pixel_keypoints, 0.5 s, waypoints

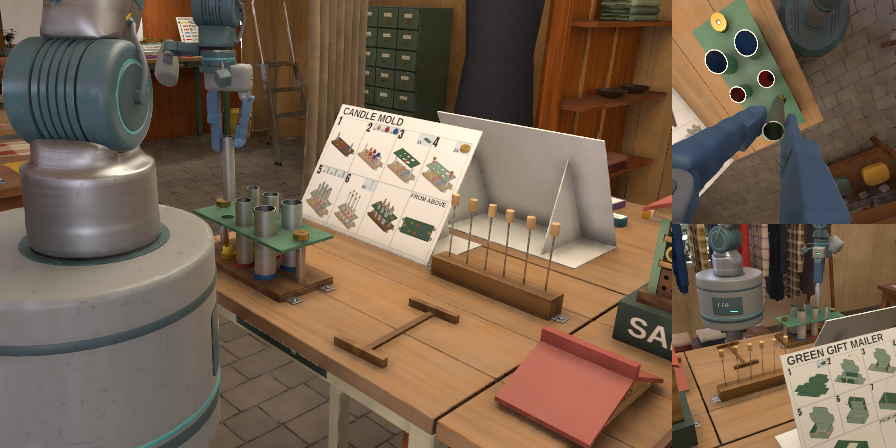R -219 -154 1243, -2 95 32, -100 -3 2, 23. Base. Camera 522, 3 -94 -33

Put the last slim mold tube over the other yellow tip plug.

R382304511389398511379398511 B500500500
